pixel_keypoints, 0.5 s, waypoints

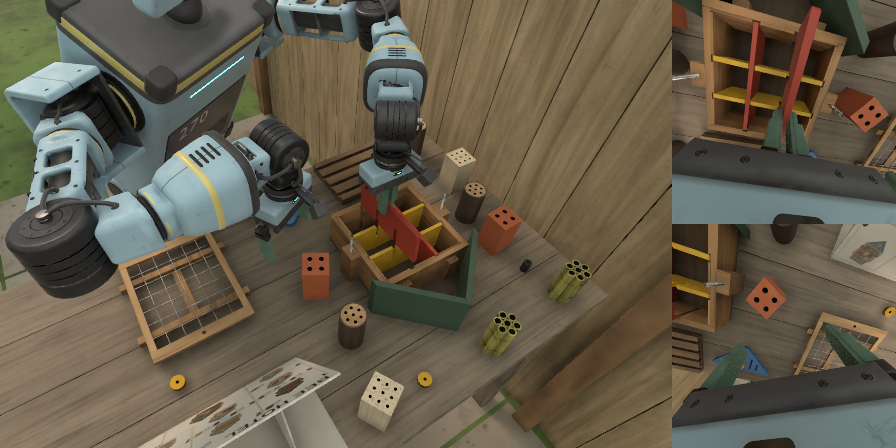R -91 18 824, -2 63 77, -48 67 -56, 110. L 103 -37 910, 1 68 74, -86 38 -34, 7. Base. Camera 1651, 2 -63 -77

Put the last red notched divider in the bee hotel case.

R446446500 L553411511544480512553474510 B500500500
